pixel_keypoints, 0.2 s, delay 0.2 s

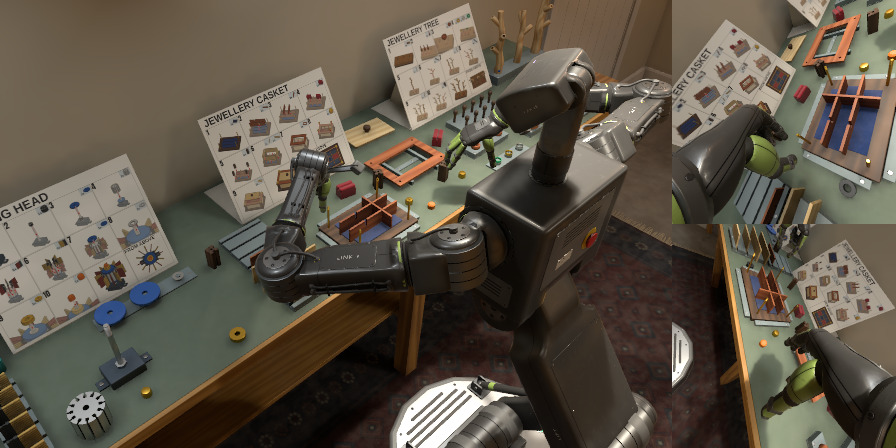R 365 -161 1670, 0 74 67, -100 2 -2, 96, tips 15 -12 123, 21 106 124, 4 106 125, -13 107 122, -28 104 102. L -33 -56 1551, 4 73 68, 2 68 -73, 15, tips 15 -26 124, 15 -68 126, 6 -43 75, -10 -40 66, -21 -39 59. Base. Camera 1125, -1 -75 -67

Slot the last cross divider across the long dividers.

R640354500655409500612410500t500500500i500500500m500500500r500500500l500500500 L455420484461486483457471486t500500500i500500500m500500500r500500500l500500500 B500500500
